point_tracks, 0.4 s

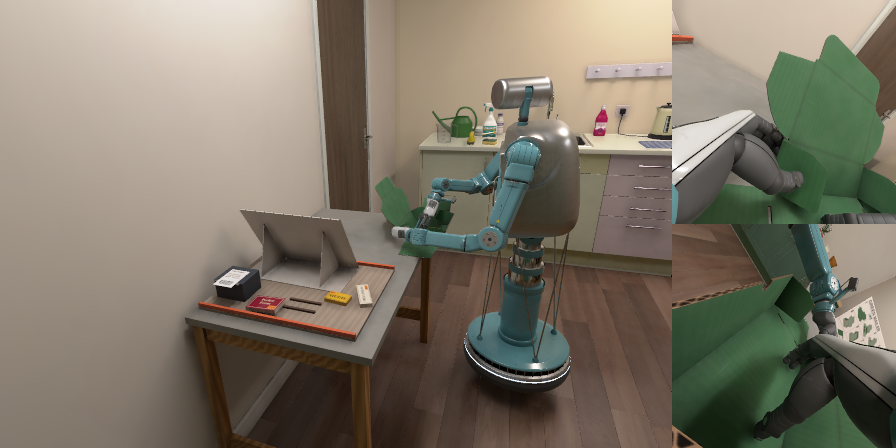R 426 18 1955, -24 86 46, -43 33 -84, 91, tips 13 -7 124, 19 99 125, 4 99 125. L 308 27 1870, 32 -7 94, 95 -2 -33, 33, tips 15 -22 124, 21 -70 125, 4 -70 125. Base. Camera 771, -6 -93 -37
0: (432.5, 204.9, 1.900)
1: (426.6, 223.0, 2.002)
2: (420.8, 230.8, 1.909)
3: (0.013, -0.007, 0.124)
4: (0.019, 0.099, 0.125)
5: (0.004, 0.099, 0.125)
10: (397.6, 231.2, 1.756)
11: (408.0, 228.7, 1.861)
12: (396.5, 228.9, 1.878)
13: (0.015, -0.022, 0.124)
14: (0.021, -0.070, 0.125)
15: (0.004, -0.070, 0.125)
base: (0.000, 0.000, 0.000)

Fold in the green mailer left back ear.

0: (432.2, 207.2, 1.906)
1: (426.6, 225.1, 2.007)
2: (421.0, 233.1, 1.917)
3: (0.016, -0.004, 0.125)
4: (0.021, 0.098, 0.126)
10: (402.0, 230.3, 1.766)
11: (410.4, 227.5, 1.874)
12: (400.3, 228.1, 1.888)
13: (0.016, -0.030, 0.122)
14: (0.021, -0.067, 0.124)
15: (0.004, -0.069, 0.124)
